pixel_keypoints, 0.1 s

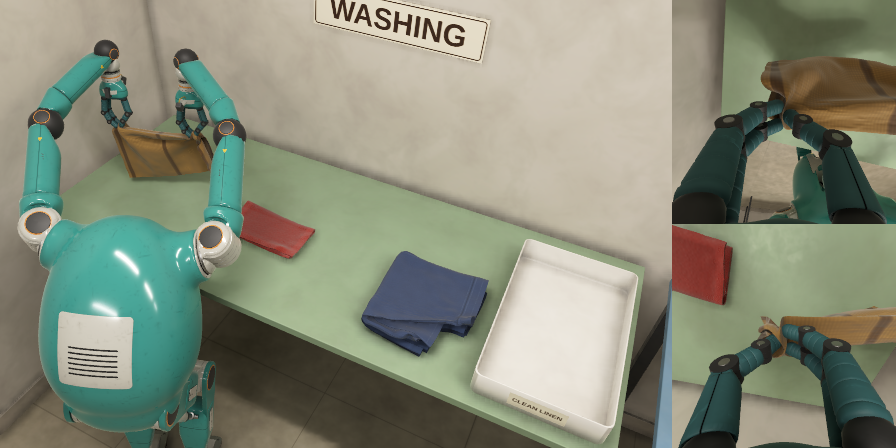R -460 -295 1908, -6 82 57, -98 -15 11, 0, tips 0 -11 145, 12 5 146, -12 8 146. L -708 -332 1943, -4 82 57, 98 14 -13, 0, tips 0 7 146, 12 -8 147, -12 -7 146. Base. Camera 1297, 3 -75 -66

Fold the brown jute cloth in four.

R354311502t500517492i500486493m500486494 L278298502t500480489i500515493m500513494 B500500500
